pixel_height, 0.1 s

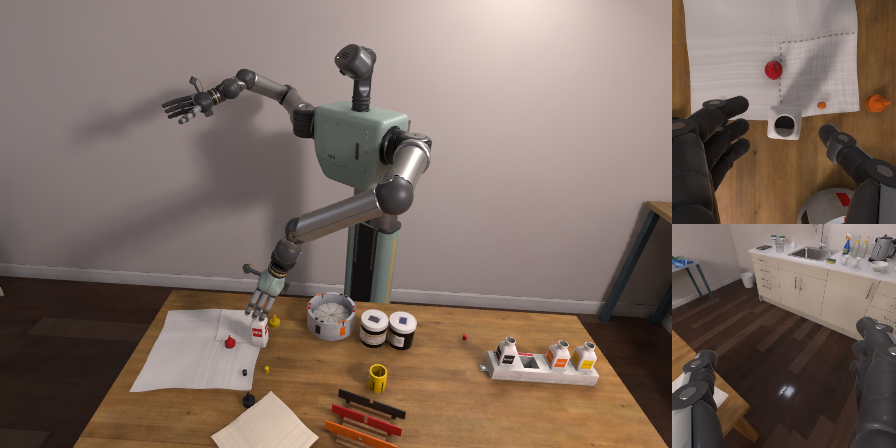R -572 398 1482, -75 34 -57, -61 -3 79, 126, tips 0 -75 145, 23 74 147, 0 74 147, -23 74 147. L -202 847 972, -41 91 2, 11 3 99, 66, tips 0 43 145, 23 -41 146, 0 -41 147, -23 -41 147. Base. Camera 1007, 2 49 87, 100 -5 0

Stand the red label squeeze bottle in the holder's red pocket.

R174115608 L258306155500500500499t500498500i500502500m500501500r500501500 B500500500
